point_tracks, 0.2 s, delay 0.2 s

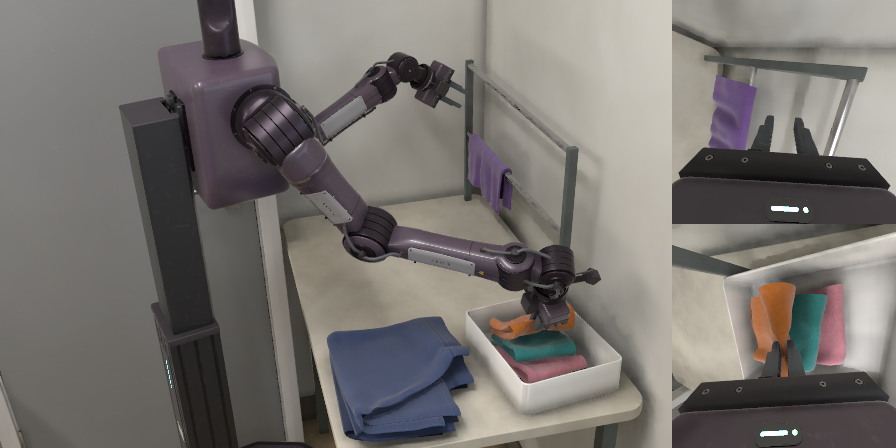R 418 203 1625, 4 59 81, 29 77 -57, 8. L 334 -340 2108, 79 29 54, 45 -87 -20, 29. Base. Camera 1081, -7 -88 -47
0: (546.7, 290.6, 1.528)
1: (533.3, 314.9, 1.633)
2: (539.3, 326.3, 1.617)
10: (426.6, 79.6, 2.043)
11: (463.2, 88.7, 2.103)
12: (454.4, 104.9, 2.113)
base: (0.000, 0.000, 0.000)

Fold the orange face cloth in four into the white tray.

0: (557.4, 309.2, 1.509)
1: (539.8, 328.4, 1.617)
2: (544.6, 338.9, 1.606)
10: (426.5, 79.6, 2.043)
11: (463.2, 88.7, 2.103)
12: (454.4, 104.9, 2.113)
